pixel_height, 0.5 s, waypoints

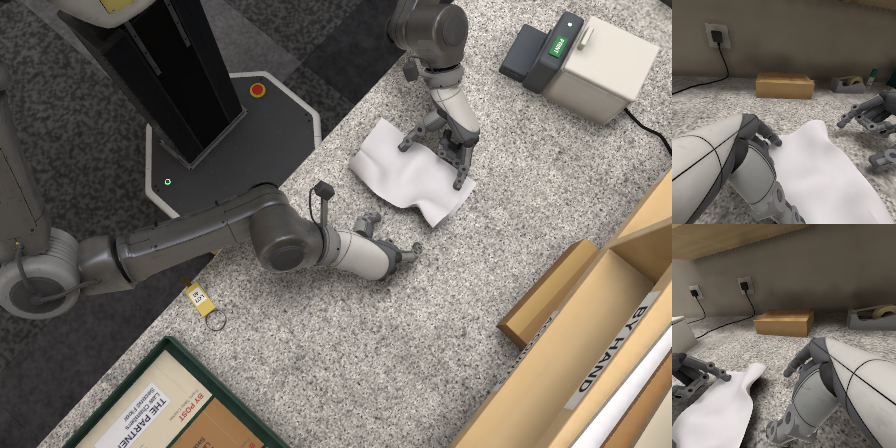R 97 916 200, 45 74 50, 76 -2 -65, 46, tips 12 8 134, 16 93 136, 7 47 80, -11 43 72. L 165 938 326, -37 79 -49, -83 -3 56, 71, tips 9 9 133, 17 -109 135, 7 -47 80, -11 -44 71. Camera 953, -1 97 23, 100 1 0

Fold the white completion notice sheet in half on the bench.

R395231037500500500499t500500500i500500500m500500500r500500500 L431165013500500499482t501496501i500507502m500500500r500500500
